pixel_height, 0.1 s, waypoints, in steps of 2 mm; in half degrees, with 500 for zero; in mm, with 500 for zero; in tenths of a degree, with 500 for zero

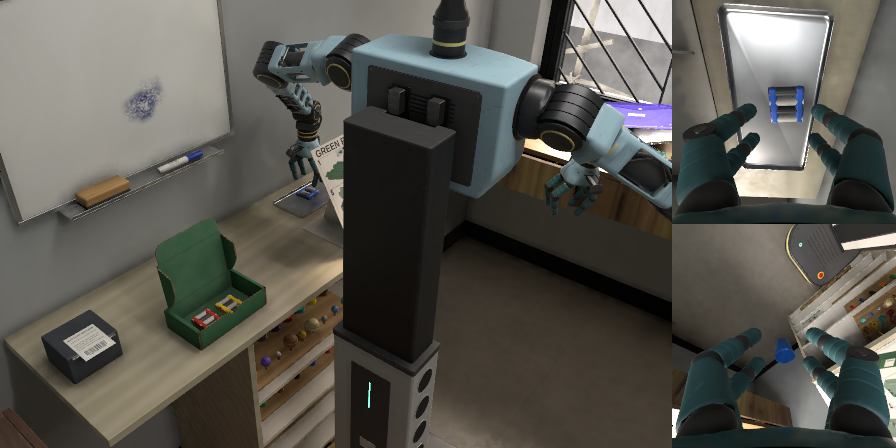R 558 814 1321, -16 98 13, -98 -15 -14, 45, tips 19 -31 131, 19 31 131, -19 30 131, -19 -31 131. L -88 947 1711, 0 100 0, -79 0 62, 56, tips 19 36 131, 19 -36 131, -19 -36 131, -19 36 131. Base. Camera 1865, 0 55 84, 100 0 0

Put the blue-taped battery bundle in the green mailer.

R563205526499500500501t500500500i500500500r500500500 L307184446500499500501t500500500i500500500m500501500r500500500 B501500500
